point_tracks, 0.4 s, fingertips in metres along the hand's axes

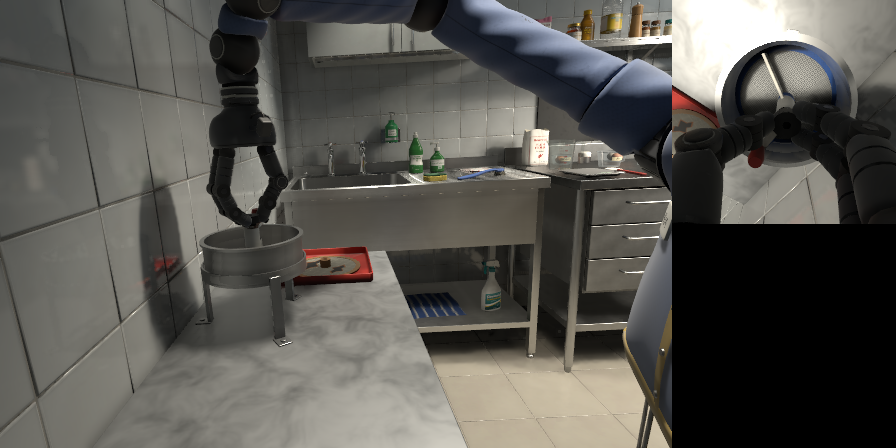R -146 -20 707, 5 97 22, -82 17 -54, 16, tips 0 -20 177, 15 18 178, -15 19 178. Camera 1147, -5 -97 -22
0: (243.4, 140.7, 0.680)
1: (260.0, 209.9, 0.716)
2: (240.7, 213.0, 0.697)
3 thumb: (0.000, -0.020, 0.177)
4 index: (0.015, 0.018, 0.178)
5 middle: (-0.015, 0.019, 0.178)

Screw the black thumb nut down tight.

0: (243.0, 140.2, 0.678)
1: (256.2, 210.9, 0.703)
2: (244.4, 211.3, 0.706)
3 thumb: (0.000, 0.000, 0.168)
4 index: (0.015, 0.005, 0.173)
5 middle: (-0.015, 0.003, 0.172)
